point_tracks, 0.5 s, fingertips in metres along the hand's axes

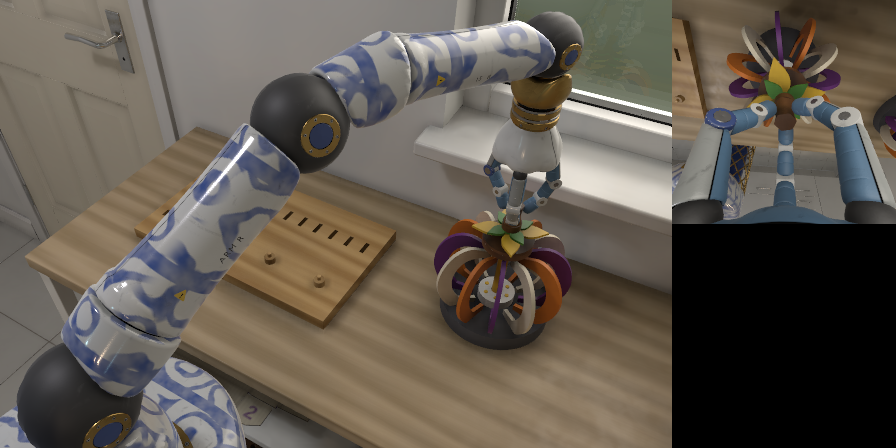R 257 -24 889, 4 73 68, 61 52 -59, 22, tips 0 -18 146, 18 8 146, -15 12 146. Base. Camera 816, -2 -73 -68
0: (528.5, 137.2, 0.807)
1: (502.6, 198.8, 0.902)
2: (525.4, 213.6, 0.877)
3 thumb: (0.000, -0.018, 0.146)
4 index: (0.018, 0.008, 0.146)
5 middle: (-0.015, 0.012, 0.146)
base: (0.000, 0.000, 0.000)

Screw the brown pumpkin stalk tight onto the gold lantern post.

0: (532.0, 115.0, 0.781)
1: (491.2, 172.2, 0.891)
2: (543.7, 205.0, 0.835)
3 thumb: (0.000, -0.044, 0.146)
4 index: (0.039, 0.022, 0.146)
5 middle: (-0.039, 0.022, 0.146)
